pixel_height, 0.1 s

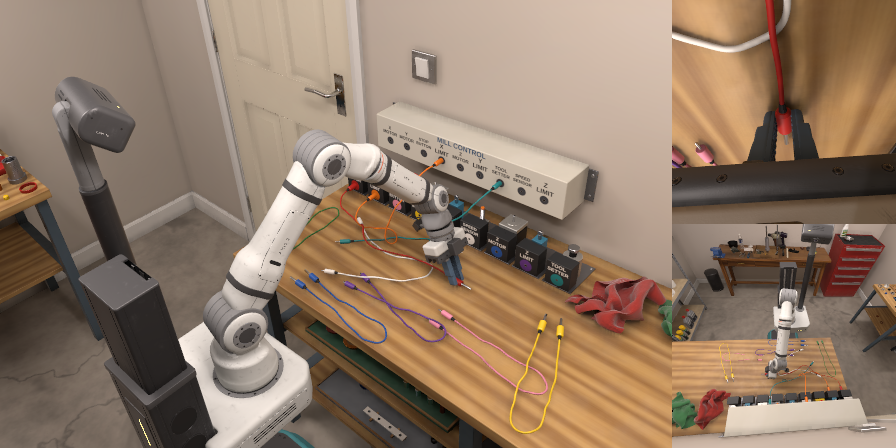R 208 1093 1228, 25 93 -28, 75 0 67, 14. Base. Camera 1110, -5 59 81, 100 9 0

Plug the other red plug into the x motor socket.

R451274025500500500486 B500500500
